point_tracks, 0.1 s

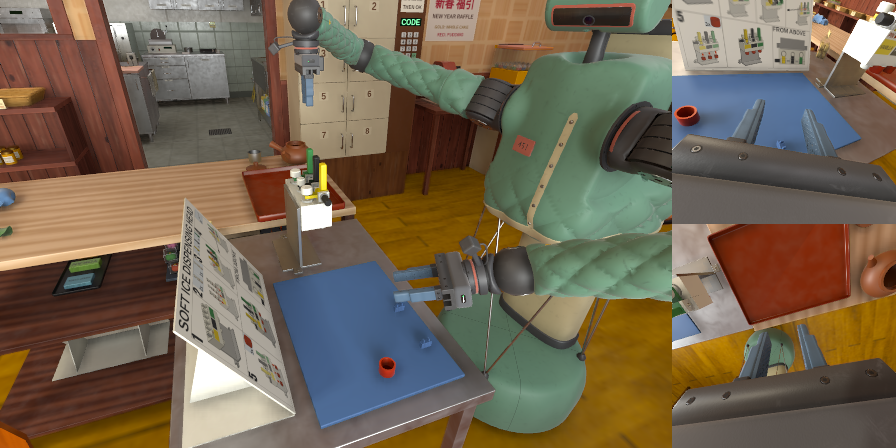R -80 -351 995, -1 86 50, -28 -49 83, 36. L 123 119 673, -96 17 24, 13 -49 86, 49. Base. Camera 519, 1 -87 -50
0: (305.3, 52.4, 0.934)
1: (308.9, 101.2, 0.972)
2: (304.6, 97.4, 1.018)
10: (464.4, 276.3, 0.644)
11: (398.6, 273.7, 0.702)
12: (399.8, 296.9, 0.643)
base: (0.000, 0.000, 0.000)

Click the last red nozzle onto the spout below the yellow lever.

0: (305.3, 52.3, 0.934)
1: (308.9, 101.2, 0.971)
2: (304.6, 97.3, 1.018)
10: (479.2, 295.4, 0.592)
11: (408.8, 289.6, 0.660)
12: (407.6, 315.6, 0.601)
